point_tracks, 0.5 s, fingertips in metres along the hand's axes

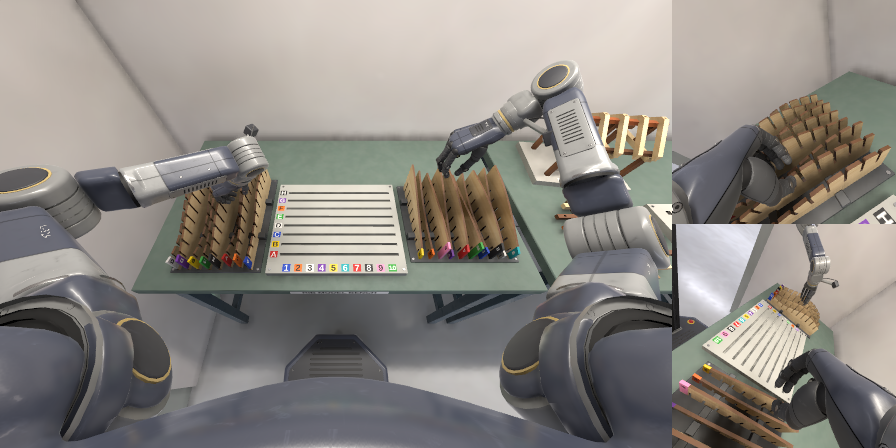R 311 -140 598, 0 54 84, -100 0 0, 16, tips 15 32 124, 24 62 125, 6 63 125, -9 40 66, -22 39 59. L -294 -101 682, 2 30 95, 100 7 -4, 16, tips 15 -31 124, 21 -62 125, 4 -63 125, -12 -63 122, -27 -65 109. Base. Head 0 57. Camera 664, 0 -54 -84
0: (475.4, 130.9, 0.496)
1: (458.3, 170.6, 0.597)
2: (444.9, 170.6, 0.598)
3 thumb: (0.015, 0.032, 0.124)
4 index: (0.024, 0.062, 0.125)
5 middle: (0.006, 0.063, 0.125)
6 ring: (-0.009, 0.040, 0.066)
7 little: (-0.022, 0.039, 0.059)
10: (217.9, 169.1, 0.568)
11: (244.1, 190.4, 0.682)
12: (232.6, 189.6, 0.683)
13 thumb: (0.015, -0.031, 0.124)
14 index: (0.021, -0.062, 0.125)
15 middle: (0.004, -0.063, 0.125)
16 ring: (-0.012, -0.063, 0.122)
17 little: (-0.027, -0.065, 0.109)
base: (0.000, 0.000, 0.000)
head: (0.001, 1.000)

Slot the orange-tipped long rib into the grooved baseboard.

0: (475.4, 130.9, 0.496)
1: (458.4, 170.6, 0.598)
2: (444.8, 170.6, 0.598)
3 thumb: (0.015, 0.031, 0.124)
5 middle: (0.006, 0.062, 0.125)
7 little: (-0.021, 0.039, 0.060)
10: (222.7, 178.7, 0.593)
11: (247.3, 197.4, 0.707)
12: (236.0, 196.7, 0.708)
